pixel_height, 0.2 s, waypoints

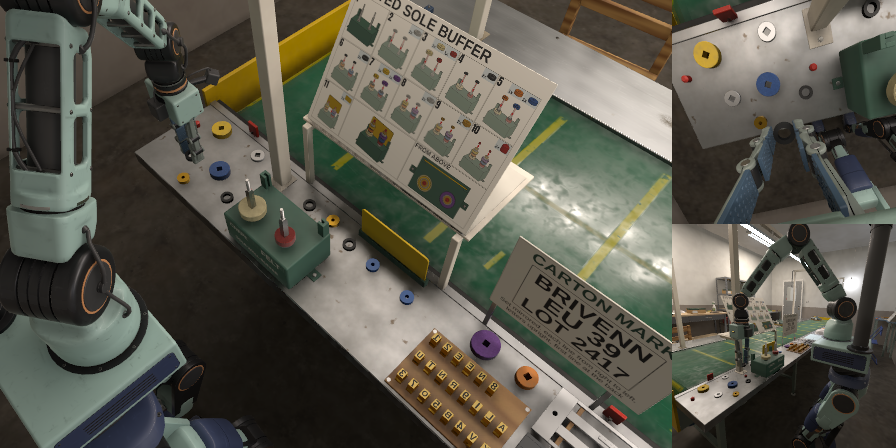R -310 910 822, 0 100 1, 71 1 -71, 28. Base. Camera 1060, 0 82 57, 100 0 0

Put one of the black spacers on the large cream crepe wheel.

R202150177499500500489 B500500500
